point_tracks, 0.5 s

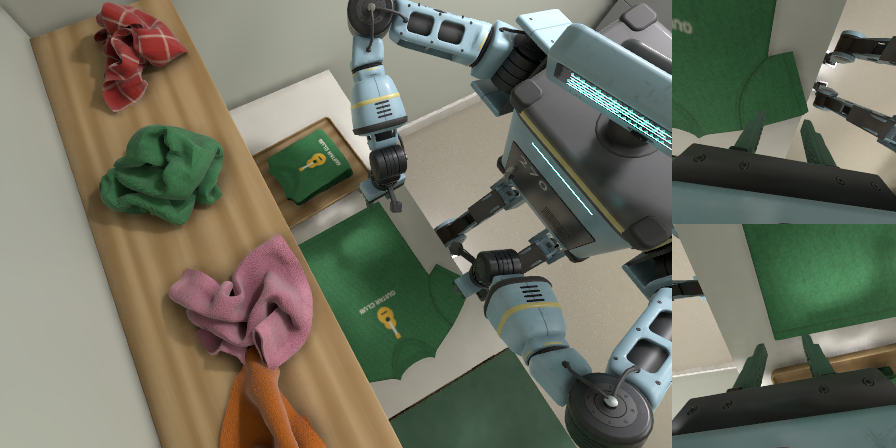R 119 -69 1057, 0 35 94, -86 48 -18, 49. L 337 157 974, 0 33 94, 86 -48 17, 49. Base. Camera 1044, 0 -35 -94
0: (382.3, 179.0, 0.944)
1: (387.6, 192.9, 1.063)
2: (367.0, 204.4, 1.051)
10: (481.6, 274.2, 0.860)
11: (475.4, 276.8, 0.979)
12: (453.9, 290.5, 0.968)
base: (0.000, 0.000, 0.000)

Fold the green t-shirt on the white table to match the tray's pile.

0: (377.6, 188.3, 0.985)
1: (382.8, 200.9, 1.104)
2: (363.0, 212.0, 1.091)
10: (474.2, 277.0, 0.905)
11: (468.7, 279.4, 1.024)
12: (448.2, 292.5, 1.012)
